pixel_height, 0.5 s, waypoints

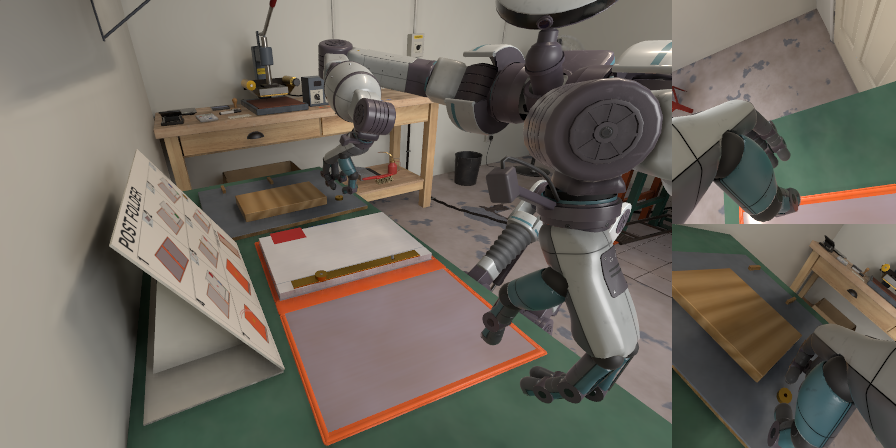R -6 388 956, 0 100 -1, -65 0 76, 17, tips 24 32 134, 25 84 135, 9 55 92. L 191 326 284, -32 90 31, -55 -44 71, 41, tips 22 -28 153, 30 -88 154, 6 -89 154. Base. Camera 434, -2 46 89, 100 5 0

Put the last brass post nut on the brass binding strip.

R338197015500500500499t500501500i500498500m499500500 L515353109500500500500t500500500i500500500m500500500
